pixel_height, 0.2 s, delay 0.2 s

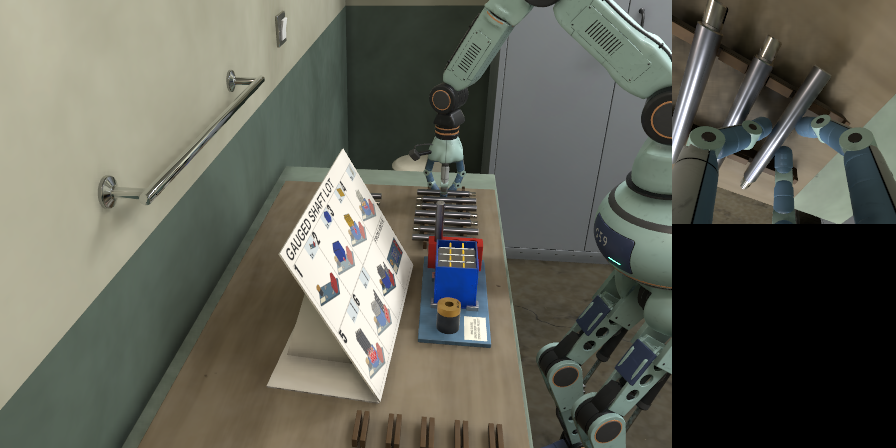R 261 710 1492, 1 100 0, 15 0 99, 26, tips 0 -21 147, 18 11 147, -18 10 147. Base. Camera 750, -1 47 88, 100 3 0

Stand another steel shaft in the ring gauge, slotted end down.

R443189040500500500493t500500500i493496500m502499500 B500500500
